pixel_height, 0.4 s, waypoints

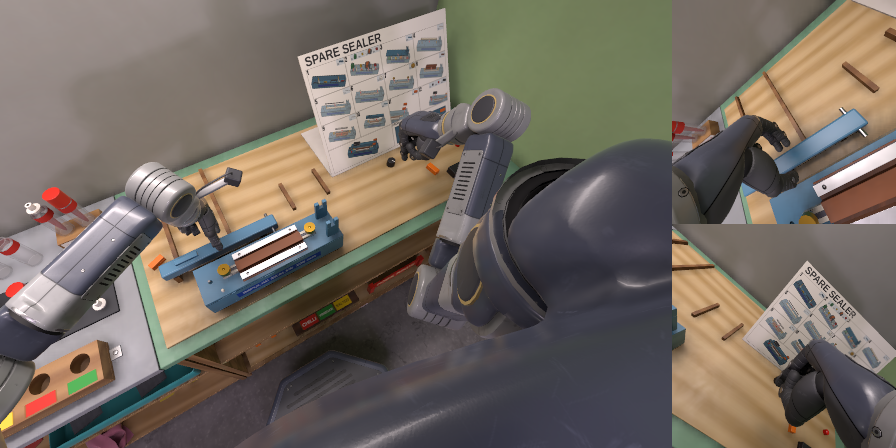R 158 523 477, -6 100 8, -58 -10 81, 0, tips 21 44 80, 18 48 124, 6 44 75, -10 40 66, -22 38 59. L -260 593 309, 15 96 -25, 48 -30 -82, 38, tips 15 -21 124, 23 -73 125, 6 -74 125, -10 -40 66, -21 -39 59. Base. Head -30 60. Camera 682, 0 87 50, 100 0 0

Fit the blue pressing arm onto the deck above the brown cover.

R445136133491495493500t500501500i500500500m500500500r500500500l501500500 L214236089500500500501t500501500i500500500m500500500r500500500l500500500 B500500500
